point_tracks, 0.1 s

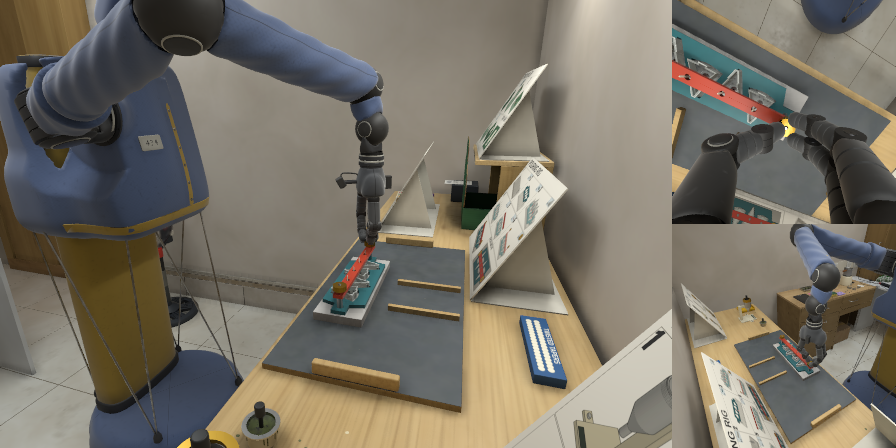R 85 31 952, 1 95 31, -10 -31 95, 2, tips 0 -10 173, 15 15 177, -15 15 177. Base. Camera 428, -2 -95 -31
0: (369.8, 188.5, 0.915)
1: (369.7, 236.7, 0.942)
2: (368.1, 233.7, 0.963)
3: (0.000, -0.010, 0.173)
4: (0.015, 0.015, 0.177)
5: (-0.015, 0.015, 0.177)
base: (0.000, 0.000, 0.000)

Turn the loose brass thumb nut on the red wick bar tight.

0: (370.3, 189.9, 0.915)
1: (368.3, 237.8, 0.944)
2: (369.8, 235.1, 0.963)
3: (0.000, 0.007, 0.164)
4: (0.015, -0.004, 0.168)
5: (-0.015, -0.003, 0.169)
